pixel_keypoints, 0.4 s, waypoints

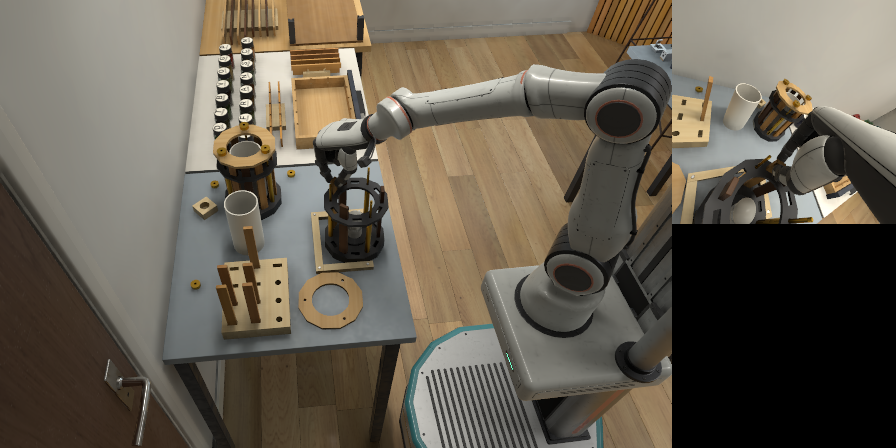R -5 -113 1285, -5 61 79, -84 -45 30, 0, tips 22 53 176, 23 79 178, 9 64 89, -14 61 79, -31 59 72. Base. Camera 1950, 0 -64 -77

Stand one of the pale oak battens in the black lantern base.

R499378500501434499493427501t500496500i500504500m500500500r500500500l501500501
